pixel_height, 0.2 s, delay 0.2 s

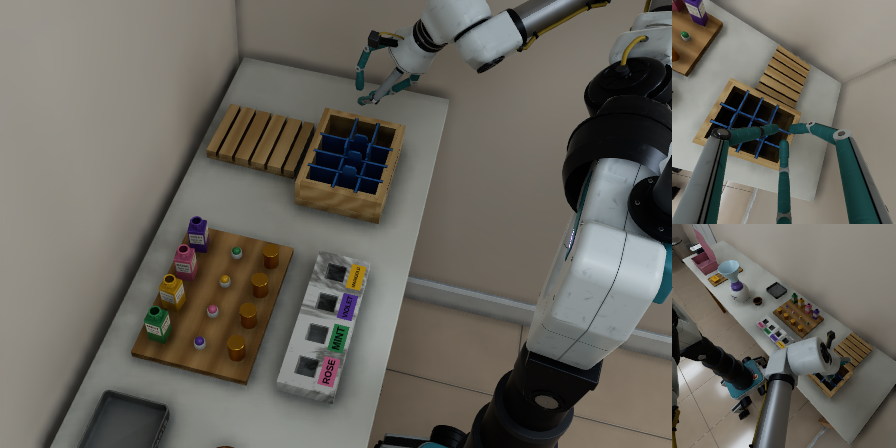R 102 1006 1089, -42 87 26, 35 -11 93, 19, tips 0 -16 200, 13 8 199, -14 8 199. Base. Camera 1202, 4 79 61, 100 -5 0

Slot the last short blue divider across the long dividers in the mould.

done
